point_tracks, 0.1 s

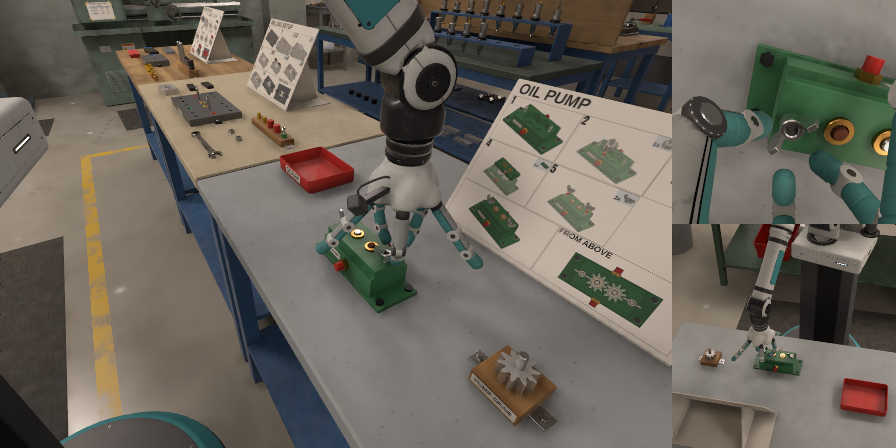R 94 35 563, 0 82 57, 15 -56 81, 37, tips 0 -27 146, 110 -36 132, 16 22 146, -15 21 146, -111 -36 131. Base. Camera 432, 0 -82 -57
0: (404.1, 175.9, 0.495)
1: (395.4, 257.2, 0.540)
2: (395.9, 234.4, 0.586)
3: (0.000, -0.027, 0.146)
4: (0.110, -0.036, 0.132)
5: (0.016, 0.022, 0.146)
6: (-0.015, 0.021, 0.146)
7: (-0.111, -0.036, 0.131)
base: (0.000, 0.000, 0.000)

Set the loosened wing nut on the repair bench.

0: (393.0, 180.6, 0.489)
1: (385.1, 261.6, 0.535)
2: (386.4, 239.7, 0.579)
3: (0.000, -0.024, 0.145)
4: (0.112, -0.036, 0.129)
5: (0.015, 0.020, 0.145)
6: (-0.013, 0.019, 0.146)
7: (-0.113, -0.037, 0.129)
